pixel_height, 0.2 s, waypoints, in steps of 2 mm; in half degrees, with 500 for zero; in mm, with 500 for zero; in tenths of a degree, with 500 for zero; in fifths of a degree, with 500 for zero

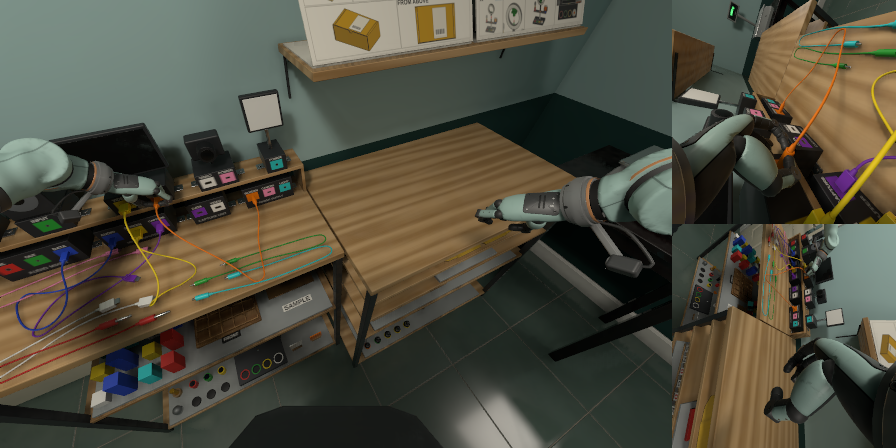R 294 339 296, 16 90 40, -93 0 37, 14, tips 14 20 91, 14 58 92, 6 36 62. L -433 422 438, -15 93 32, -92 -1 -39, 1, tips 16 -29 90, 20 -48 91, 5 -37 53. Base. Head 0 41. Camera 1366, 0 75 66, 100 0 0

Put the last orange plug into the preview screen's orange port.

R497224513500500500501t500500500i500500500m500500500 L158202472500502500499t501480487i499516489m500500501 B500500500
